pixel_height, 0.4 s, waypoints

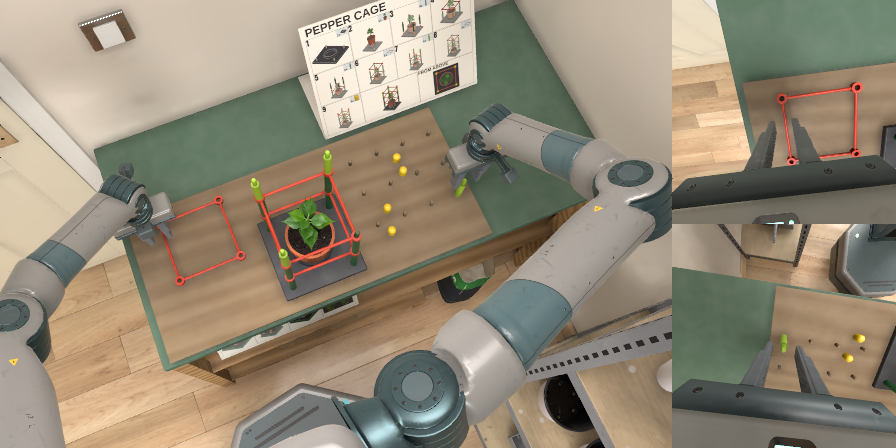R 294 1320 530, 0 100 0, -93 0 -38, 41. L -402 1366 409, 0 100 0, 92 0 40, 30. Base. Camera 1428, 0 95 30, 100 0 0

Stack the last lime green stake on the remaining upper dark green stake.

R461184065500500500500 L158235062 B500500500
